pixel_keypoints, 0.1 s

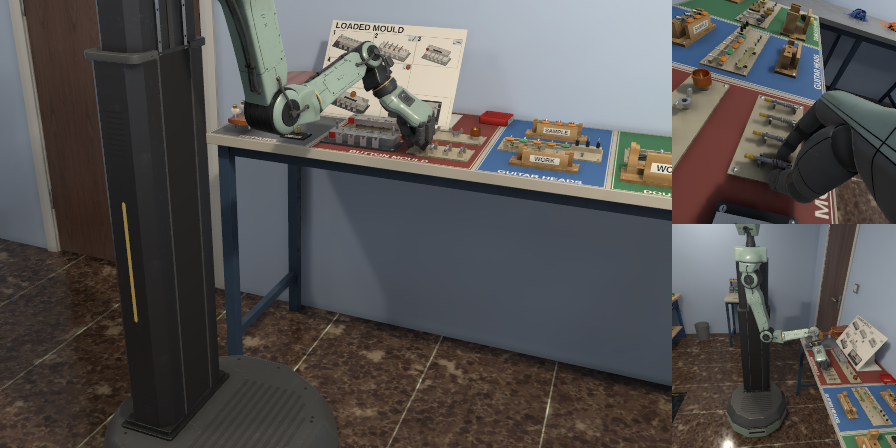R 208 -209 1833, 11 74 66, 85 28 -45, 6, tips 19 38 149, 21 73 150, 8 52 90, -13 48 80. Base. Camera 555, 2 -92 -40

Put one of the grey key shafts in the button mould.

R577319500576378499583380501t500504500i500498500m500499500r500500500 B500500500
